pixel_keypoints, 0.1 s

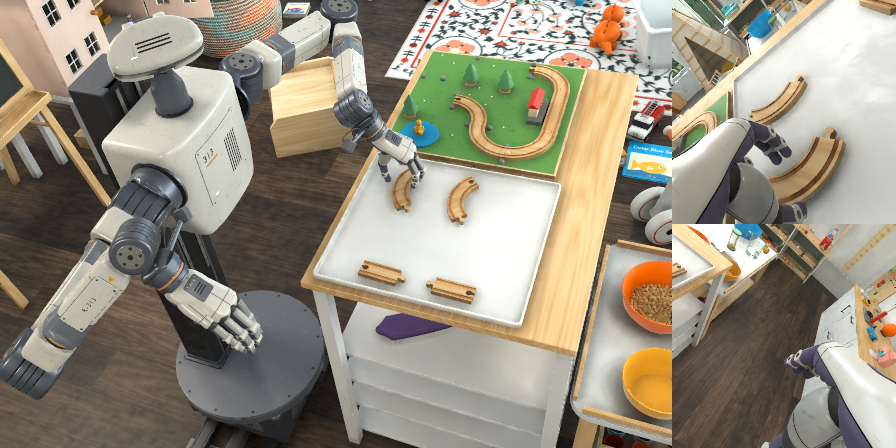R -187 177 1244, 13 68 72, 92 20 -34, 96, tips 15 -12 123, 21 106 124, 4 106 125, -13 107 122, -28 104 102. L 159 -109 1778, 14 68 72, -94 -15 32, 51, tips 15 -14 124, 24 -80 125, 7 -80 125, -9 -40 66, -21 -39 59. Base. Camera 2069, -13 -68 -72

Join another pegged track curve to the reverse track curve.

L561379502552431501576436503t501494499i500504499m500504499r500500499l500500500 B500500500
